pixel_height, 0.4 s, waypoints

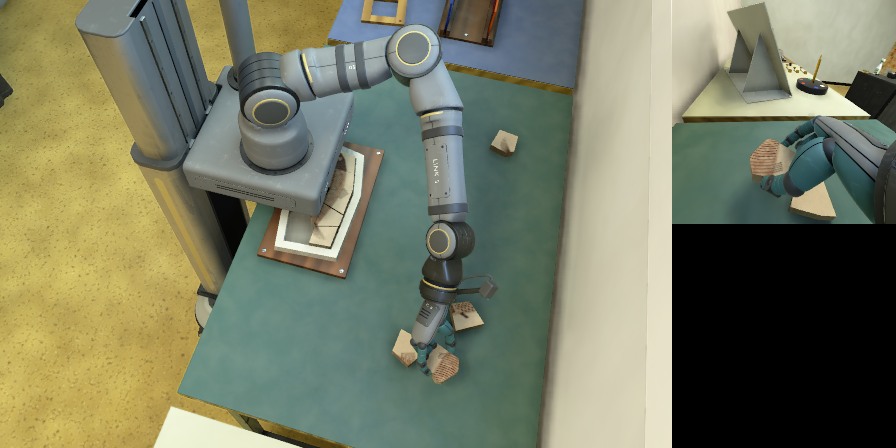R 179 951 264, 36 83 -43, -77 0 -63, 28, tips 12 12 104, 13 68 105, 5 37 53. Base. Camera 1025, 0 87 49, 100 0 0

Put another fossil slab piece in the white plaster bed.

R451273074500465501485t502519496i501480497m500500500 B500500500
